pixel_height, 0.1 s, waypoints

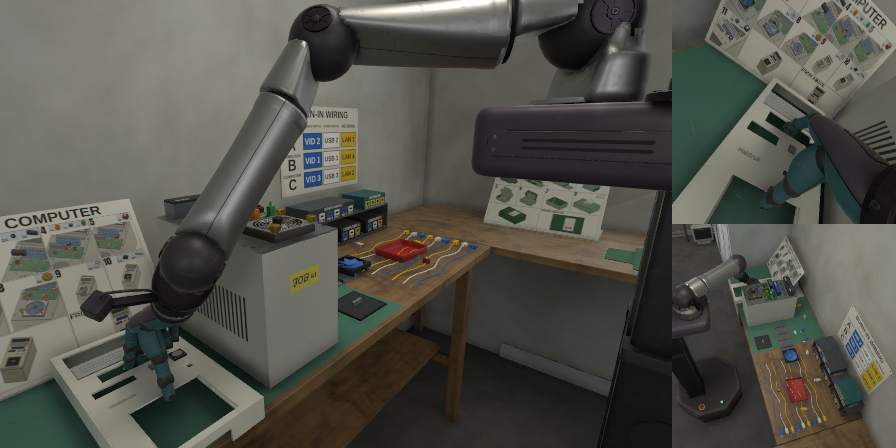R -287 371 481, -5 100 -7, -76 1 65, 96, tips 15 -12 123, 24 105 125, 7 106 126, -10 42 59, -22 40 53. Base. Camera 422, 0 26 97, 100 0 0

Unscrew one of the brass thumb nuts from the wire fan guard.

R148366065500500500500t500500500i500500500m500502500r500499505l501499504 B500500500
